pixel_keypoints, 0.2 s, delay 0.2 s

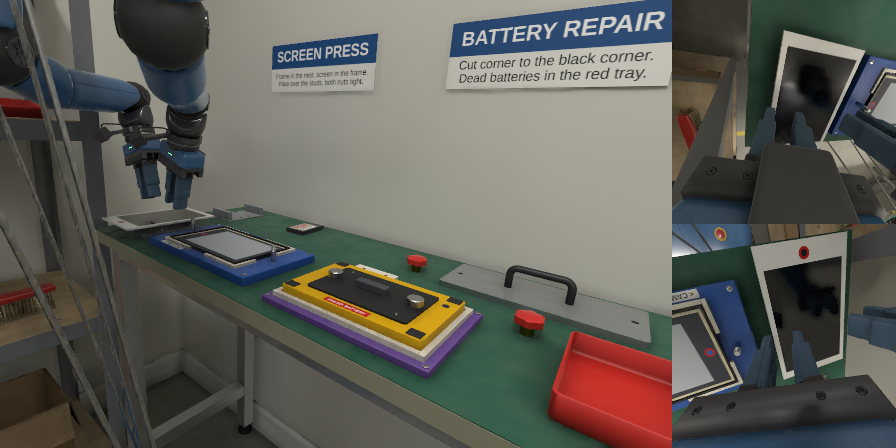R -351 -52 820, -28 87 39, -74 -46 50, 23. L -441 -74 887, 16 99 6, 77 -9 -63, 23. Base. Camera 244, 6 -97 -24

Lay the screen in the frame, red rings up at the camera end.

R348395505347478504336465504 L306384504320456504312460504 B500500500
